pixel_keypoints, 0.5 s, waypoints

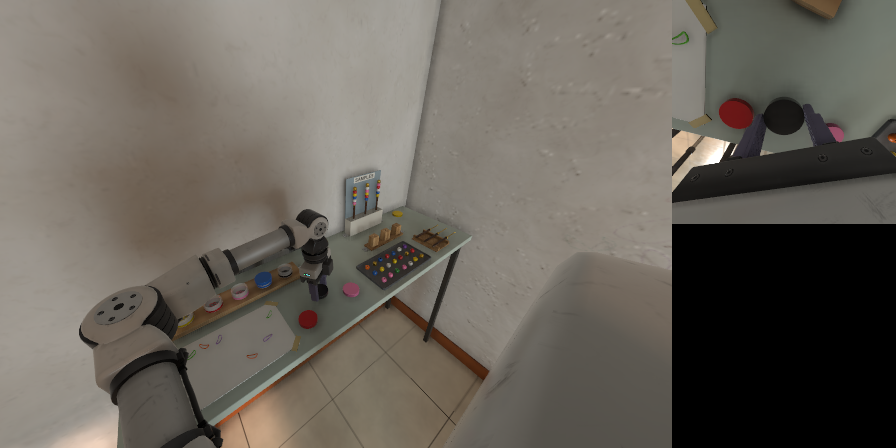R -50 195 669, 4 87 49, 33 -48 81, 52. Base. Camera 551, 0 -86 -51

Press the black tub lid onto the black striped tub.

R447518595449574593460555576 B500500500
